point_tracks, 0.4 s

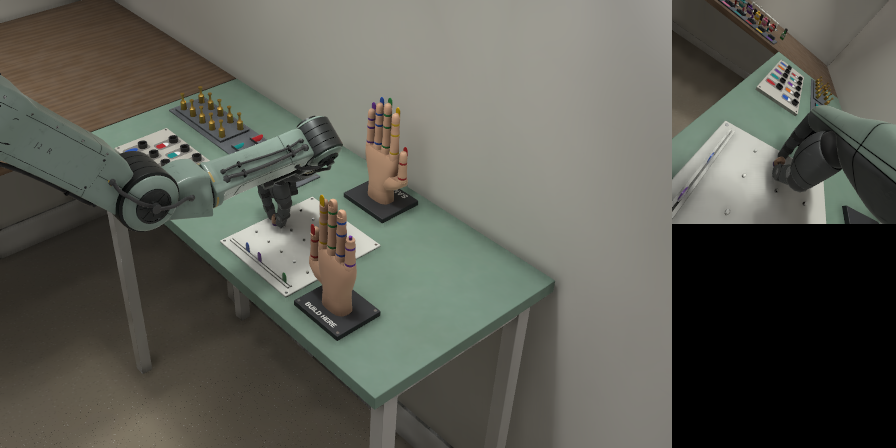R -117 -16 1753, 0 80 61, -55 -51 66, 1, tips 19 42 148, 21 71 150, 8 53 79, -13 50 71. Base. Camera 1066, 0 -80 -60
0: (273.1, 163.6, 1.681)
1: (278.3, 217.4, 1.746)
2: (272.8, 212.0, 1.760)
3: (0.019, 0.042, 0.148)
4: (0.021, 0.071, 0.150)
5: (0.008, 0.053, 0.079)
6: (-0.013, 0.050, 0.071)
base: (0.000, 0.000, 0.000)

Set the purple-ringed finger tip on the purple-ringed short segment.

0: (275.1, 158.4, 1.662)
1: (280.0, 213.0, 1.728)
2: (275.1, 207.7, 1.742)
3: (0.020, 0.051, 0.146)
4: (0.022, 0.062, 0.148)
5: (0.008, 0.053, 0.076)
6: (-0.013, 0.051, 0.068)
